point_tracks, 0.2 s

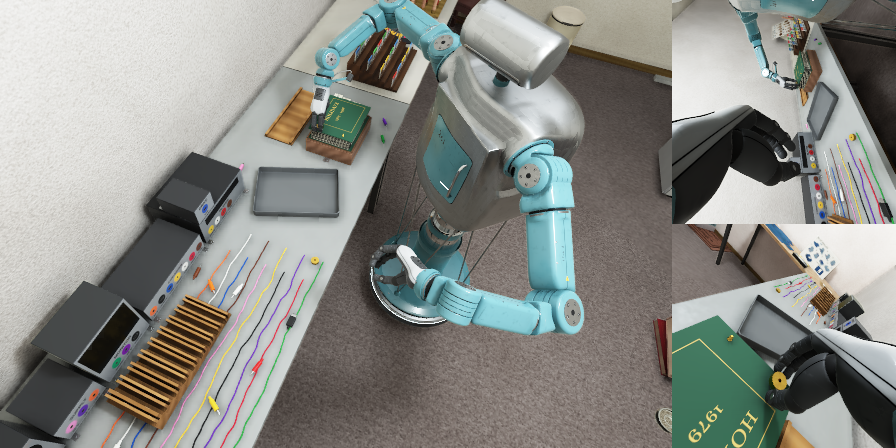R -56 -358 1416, -5 55 84, -30 79 -53, 27, tips 15 26 125, 24 67 126, 6 68 125. L 96 107 909, -71 28 64, 4 93 -36, 15, tips 15 -32 125, 24 -62 125, 6 -62 126. Base. Camera 1110, 5 -55 -83
0: (319.9, 96.4, 1.315)
1: (321.4, 119.4, 1.428)
2: (317.2, 127.9, 1.403)
3: (0.015, 0.026, 0.125)
4: (0.024, 0.067, 0.126)
5: (0.006, 0.068, 0.125)
10: (420.8, 257.6, 0.831)
11: (377.2, 276.9, 0.902)
12: (376.0, 262.0, 0.915)
13: (0.015, -0.032, 0.125)
14: (0.024, -0.062, 0.125)
15: (0.006, -0.062, 0.126)
base: (0.000, 0.000, 0.000)

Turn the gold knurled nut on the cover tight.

0: (320.3, 96.5, 1.315)
1: (318.8, 119.4, 1.428)
2: (320.0, 128.5, 1.402)
10: (420.7, 257.7, 0.831)
11: (377.1, 276.9, 0.902)
12: (375.9, 262.0, 0.915)
14: (0.024, -0.062, 0.126)
